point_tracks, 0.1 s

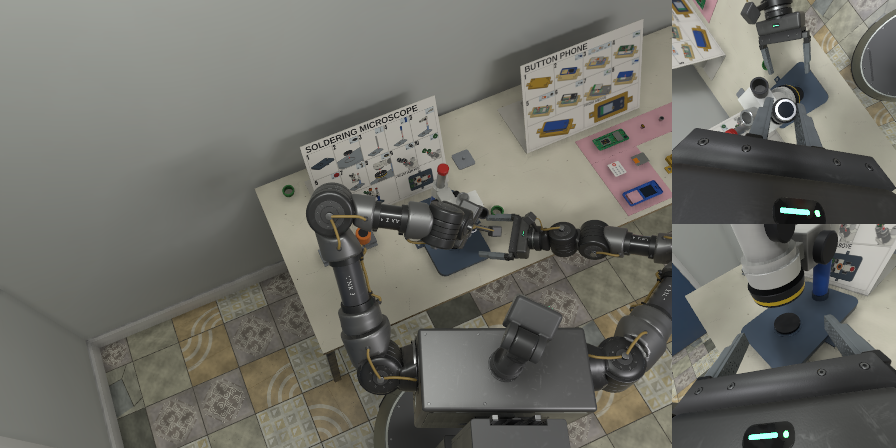R 432 34 1744, -87 -4 50, 26 -88 39, 106. L 339 6 1537, 39 7 92, -43 89 12, 30. Base. Camera 1704, -6 -43 -90
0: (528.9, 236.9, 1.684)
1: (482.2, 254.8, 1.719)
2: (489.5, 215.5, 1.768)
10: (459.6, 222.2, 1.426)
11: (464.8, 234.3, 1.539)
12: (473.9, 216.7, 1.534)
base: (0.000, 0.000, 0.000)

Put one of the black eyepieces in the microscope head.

0: (528.8, 236.9, 1.684)
1: (482.2, 254.8, 1.719)
2: (489.5, 215.5, 1.768)
10: (458.2, 221.7, 1.431)
11: (464.4, 231.6, 1.543)
12: (471.4, 218.0, 1.539)
